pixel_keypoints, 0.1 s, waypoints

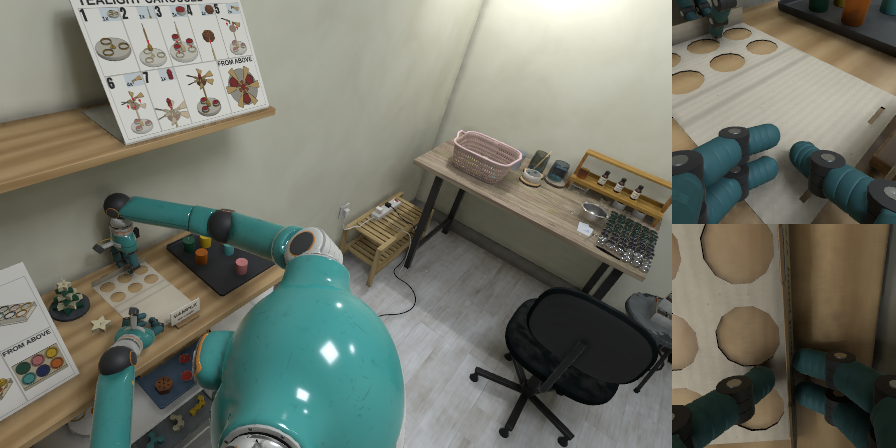R -634 131 1295, -19 77 61, -78 -50 38, 11, tips 0 -14 144, 12 13 145, -12 14 145. L -512 262 1150, -17 -17 97, 98 10 18, 6, tips 0 12 145, 12 -11 147, -12 -11 146. Base. Camera 1807, 17 -78 -60

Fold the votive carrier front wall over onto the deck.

R287519502293566504290560501t500506499i500495499m500495499 L298674504318647505305646504t500500500i500500501m500492503 B500500500
